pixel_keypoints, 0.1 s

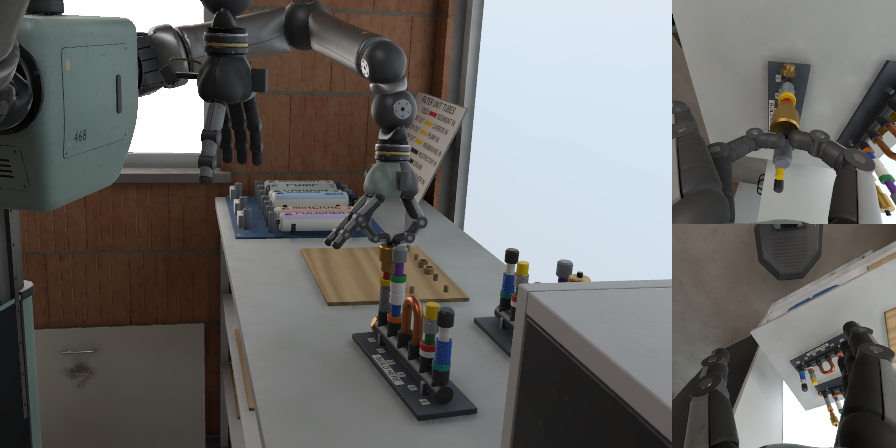R -153 -86 1075, -4 96 27, 20 -25 95, 126, tips 0 -75 145, 23 74 147, 0 74 147, -23 74 147. L 92 39 1328, -3 99 11, 95 -1 31, 3, tips 0 14 126, 23 -101 130, 0 -7 121, -23 -102 129. Base. Camera 573, 4 -96 -27

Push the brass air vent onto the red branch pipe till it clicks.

R393279500374424500409395500 L553449504554551504545552505t500494499i500501501m500501505r500503503 B500500500
